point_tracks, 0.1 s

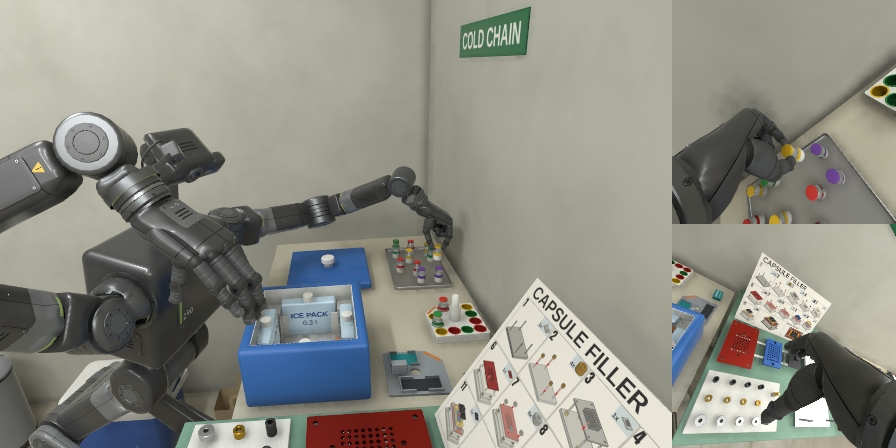R -152 96 520, 6 93 36, 96 5 -27, 96, tips 15 -12 123, 21 106 124, 4 106 125, -13 107 122, -28 104 102. L 303 63 1219, 6 93 36, -100 3 8, 7, tips 15 -30 124, 15 -61 125, 6 -44 70, -10 -40 62, -21 -40 55. Base. Camera 628, -6 -93 -36
0: (197.6, 209.3, 0.476)
1: (175.5, 294.5, 0.536)
2: (256.5, 303.3, 0.504)
3: (0.015, -0.012, 0.123)
4: (0.021, 0.106, 0.124)
5: (0.004, 0.106, 0.125)
6: (-0.013, 0.107, 0.122)
7: (-0.028, 0.104, 0.102)
10: (438.4, 206.0, 1.176)
11: (432.6, 244.5, 1.220)
12: (441.9, 244.2, 1.218)
13: (0.015, -0.030, 0.124)
14: (0.015, -0.061, 0.125)
15: (0.006, -0.044, 0.070)
16: (-0.010, -0.040, 0.062)
17: (-0.021, -0.040, 0.055)
base: (0.000, 0.000, 0.000)

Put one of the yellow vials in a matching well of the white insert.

0: (197.7, 209.5, 0.475)
1: (175.6, 294.8, 0.535)
2: (256.8, 303.6, 0.503)
10: (445.1, 205.8, 1.125)
11: (440.3, 246.0, 1.169)
12: (447.2, 245.4, 1.170)
13: (0.016, -0.040, 0.121)
14: (0.017, -0.051, 0.122)
15: (0.006, -0.044, 0.067)
16: (-0.010, -0.040, 0.059)
17: (-0.021, -0.040, 0.053)
